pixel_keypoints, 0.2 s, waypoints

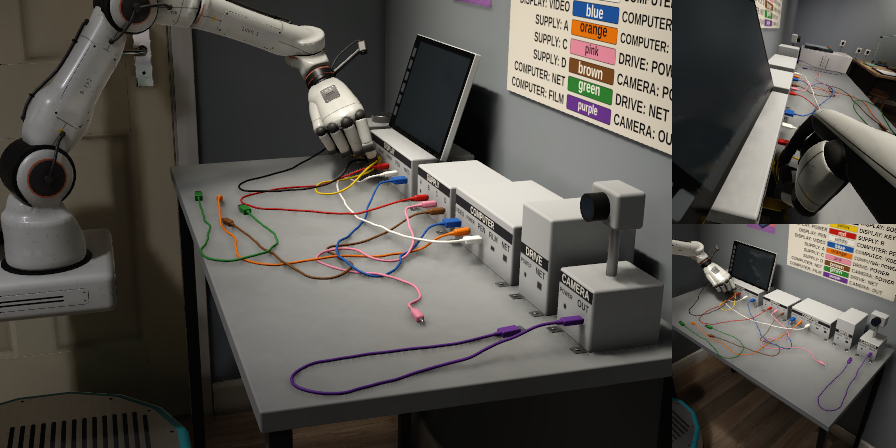R 76 -133 1997, 43 85 32, 11 30 -95, 0, tips 20 54 155, 26 78 158, 10 64 89, -14 61 79, -31 60 72. Base. Camera 1327, -1 -95 -31

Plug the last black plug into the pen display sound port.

R513330501536402501538405501t507522488i505479486m500500499r500500500l500501499 B500500500
